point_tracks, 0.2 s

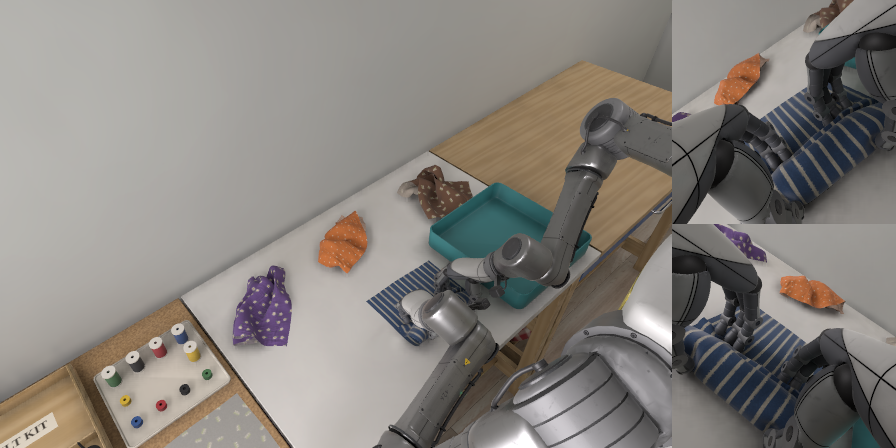R 281 184 1174, -4 78 62, -74 -44 50, 48, tips 13 19 134, 25 84 135, 7 84 135, -11 83 131. L 204 230 1132, 17 65 74, 47 60 -64, 46, tips 14 -23 134, 25 -84 135, 7 -86 135, -12 -84 131. Base. Camera 1783, -5 -71 -70
0: (464.0, 263.6, 1.099)
1: (466.1, 308.2, 1.156)
2: (441.3, 293.1, 1.191)
3: (0.013, 0.019, 0.134)
4: (0.025, 0.084, 0.135)
5: (0.007, 0.084, 0.135)
6: (-0.011, 0.083, 0.131)
10: (421.8, 294.8, 1.043)
11: (432.8, 334.3, 1.111)
12: (415.7, 313.1, 1.153)
13: (0.014, -0.023, 0.134)
14: (0.025, -0.084, 0.135)
15: (0.007, -0.086, 0.135)
16: (-0.012, -0.084, 0.131)
base: (0.000, 0.000, 0.000)

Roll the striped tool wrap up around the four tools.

0: (463.9, 263.4, 1.099)
1: (462.3, 305.7, 1.162)
2: (444.7, 295.0, 1.186)
3: (0.013, 0.026, 0.133)
4: (0.025, 0.080, 0.135)
5: (0.007, 0.080, 0.135)
6: (-0.011, 0.079, 0.131)
10: (421.6, 294.5, 1.044)
11: (430.1, 331.0, 1.117)
12: (417.8, 315.6, 1.148)
13: (0.014, -0.028, 0.133)
14: (0.025, -0.079, 0.135)
15: (0.007, -0.081, 0.135)
16: (-0.012, -0.079, 0.131)
